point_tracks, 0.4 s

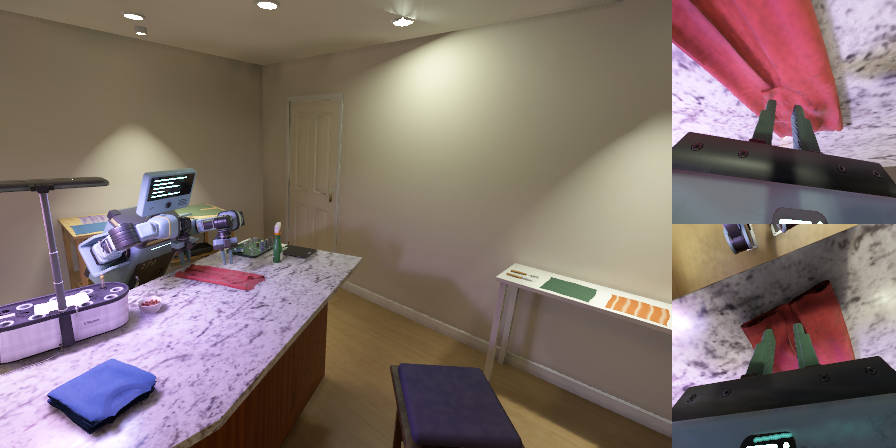R -773 193 1751, -3 95 32, 45 -28 85, 25. L -549 195 1728, 14 99 -6, 85 -9 52, 22. Base. Camera 727, 5 -97 -25
0: (182.1, 238.7, 1.713)
1: (181.1, 262.1, 1.732)
2: (188.4, 258.8, 1.771)
10: (224.0, 238.1, 1.735)
11: (231.1, 260.8, 1.739)
12: (222.8, 262.1, 1.717)
base: (0.000, 0.000, 0.000)

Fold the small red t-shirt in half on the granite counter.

0: (179.7, 239.4, 1.692)
1: (177.4, 262.7, 1.714)
2: (187.3, 259.8, 1.749)
10: (223.9, 234.2, 1.776)
11: (230.3, 256.8, 1.776)
12: (220.3, 257.7, 1.757)
